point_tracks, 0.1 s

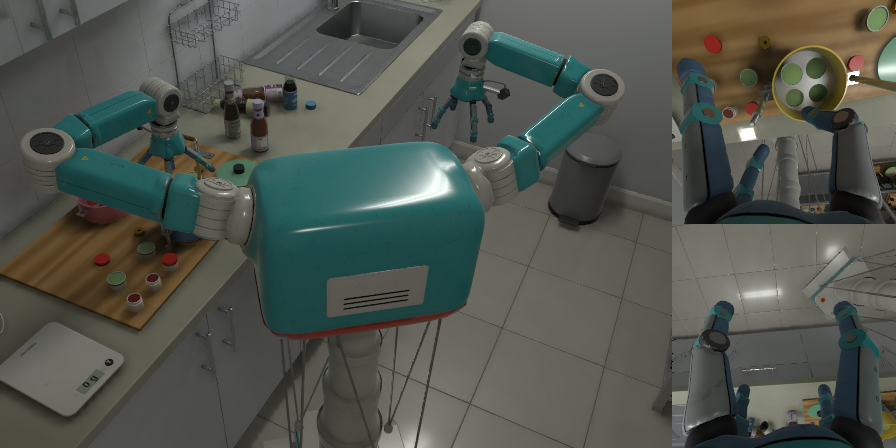R 313 -252 1623, -2 75 66, -98 12 -17, 126, tips 0 -73 123, 72 0 123, 0 72 123, -72 0 123. L -387 -115 1549, -6 73 68, -17 -68 71, 53, tips 0 33 123, 94 0 111, 0 -34 123, -95 0 110. Base. Camera 1167, 2 -75 -66
0: (469.3, 76.9, 1.544)
1: (489.8, 117.9, 1.635)
2: (433.7, 123.6, 1.611)
3: (0.000, -0.073, 0.123)
4: (0.072, 0.000, 0.123)
5: (0.000, 0.072, 0.123)
6: (-0.072, 0.000, 0.123)
10: (164.5, 132.0, 1.467)
11: (170.6, 164.4, 1.575)
12: (170.3, 184.0, 1.523)
13: (0.000, 0.033, 0.123)
14: (0.094, 0.000, 0.111)
15: (0.000, -0.034, 0.123)
16: (-0.095, 0.000, 0.110)
base: (0.000, 0.000, 0.000)

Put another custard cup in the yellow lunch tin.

0: (469.2, 76.9, 1.544)
1: (489.7, 117.8, 1.635)
2: (433.6, 123.6, 1.610)
10: (146.1, 131.3, 1.441)
11: (156.0, 163.2, 1.551)
12: (152.5, 183.8, 1.499)
14: (0.096, 0.000, 0.108)
16: (-0.095, 0.000, 0.109)
